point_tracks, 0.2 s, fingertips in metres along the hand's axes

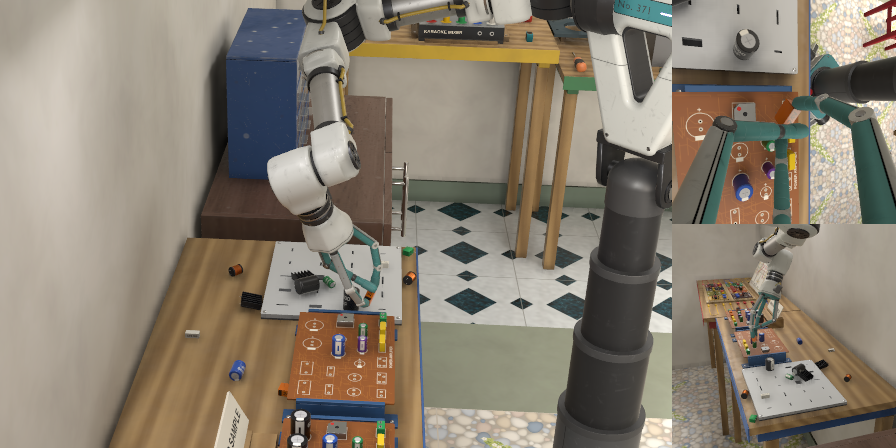R 49 116 1840, 39 66 65, 82 7 -56, 29, tips 0 23 184, 18 7 203, -19 7 203. Base. Camera 1033, 2 -89 -45
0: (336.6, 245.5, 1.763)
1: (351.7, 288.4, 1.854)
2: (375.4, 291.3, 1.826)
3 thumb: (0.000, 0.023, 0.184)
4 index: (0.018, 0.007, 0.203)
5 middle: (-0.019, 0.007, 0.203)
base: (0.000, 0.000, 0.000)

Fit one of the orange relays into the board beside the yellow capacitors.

0: (336.7, 262.1, 1.728)
1: (361.5, 314.1, 1.797)
2: (379.0, 310.1, 1.781)
3 thumb: (0.000, 0.024, 0.184)
4 index: (0.004, 0.004, 0.199)
5 middle: (-0.005, 0.005, 0.199)
